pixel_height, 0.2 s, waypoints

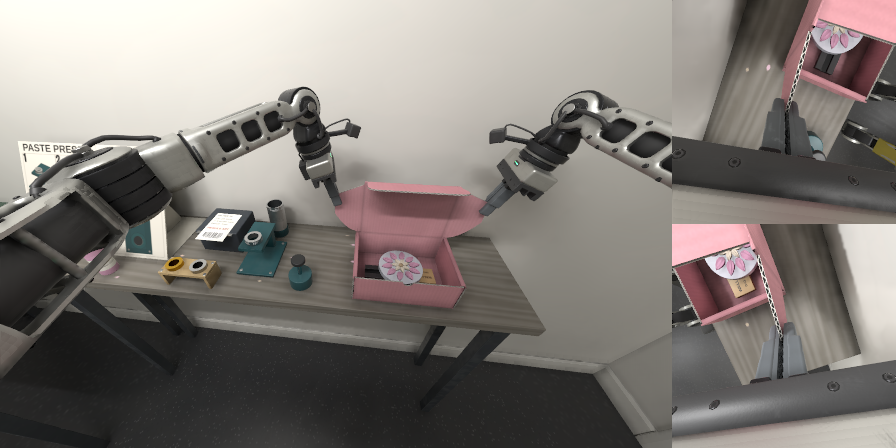R 337 289 412, -31 95 9, 27 0 96, 2. L 1 288 449, 33 94 2, 6 1 -100, 2. Base. Head 6 39. Camera 474, 0 63 78, 100 0 0

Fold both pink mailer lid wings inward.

R486210185500518500498 L336201185499482500498 B500500500
